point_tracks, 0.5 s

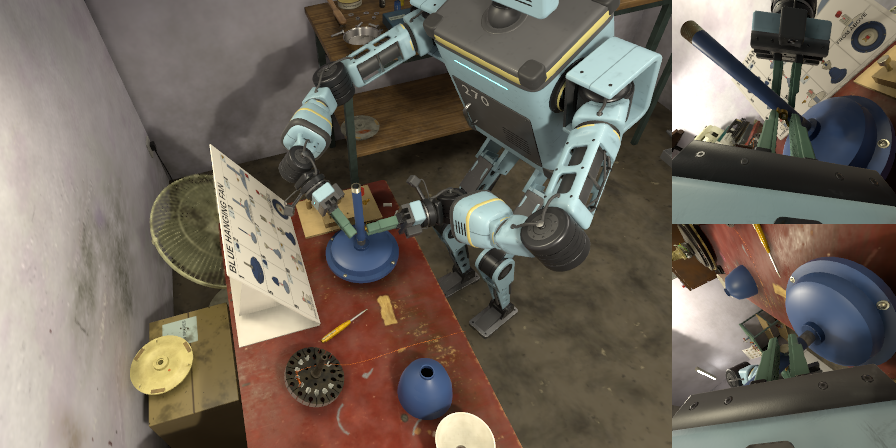R 34 18 1136, 62 78 -7, -7 14 99, 14. L 85 12 1142, -96 27 -12, -4 26 97, 16. Camera 1733, -9 -67 -74
0: (318.2, 191.7, 1.144)
1: (350.0, 229.8, 1.119)
2: (348.6, 231.6, 1.152)
10: (417.3, 214.4, 1.156)
11: (369.6, 229.7, 1.160)
12: (371.4, 225.9, 1.125)

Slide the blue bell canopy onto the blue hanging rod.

0: (318.3, 191.1, 1.145)
1: (350.3, 228.8, 1.108)
2: (348.0, 231.9, 1.165)
10: (416.6, 212.8, 1.156)
11: (368.0, 229.2, 1.175)
12: (371.3, 221.8, 1.109)
